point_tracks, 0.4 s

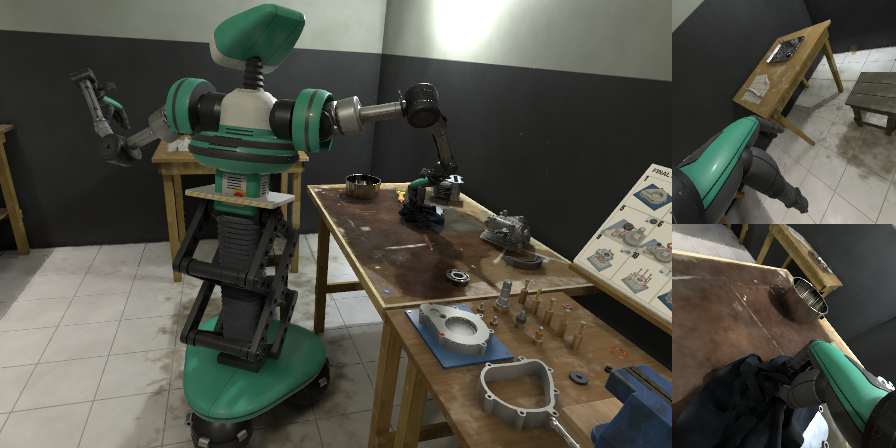R 299 -63 1583, -6 91 40, -62 -35 70, 1, tips 16 36 125, 22 52 126, 4 52 126, -13 47 121, -28 49 109. L -867 -376 1650, -6 92 39, -27 37 -89, 96, tips 15 12 123, 21 -106 124, 4 -106 125, -13 -107 122, -28 -104 102. Base. Camera 581, 6 -92 -39
0: (418.4, 176.0, 1.535)
1: (416.0, 207.2, 1.576)
2: (411.8, 205.5, 1.591)
3: (0.016, 0.036, 0.125)
4: (0.022, 0.052, 0.126)
5: (0.004, 0.052, 0.126)
6: (-0.013, 0.047, 0.121)
7: (-0.028, 0.049, 0.109)
10: (110.8, 96.3, 1.602)
11: (104.3, 130.2, 1.598)
12: (125.9, 125.5, 1.701)
13: (0.015, 0.012, 0.123)
14: (0.021, -0.106, 0.124)
15: (0.004, -0.106, 0.125)
16: (-0.013, -0.107, 0.122)
17: (-0.028, -0.104, 0.102)
base: (0.000, 0.000, 0.000)

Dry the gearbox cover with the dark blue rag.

0: (426.6, 179.8, 1.501)
1: (423.8, 211.6, 1.542)
2: (419.6, 209.9, 1.556)
3: (0.021, 0.079, 0.102)
4: (0.018, 0.026, 0.113)
5: (0.005, 0.039, 0.119)
10: (110.9, 96.2, 1.603)
11: (104.4, 130.2, 1.598)
12: (126.0, 125.4, 1.702)
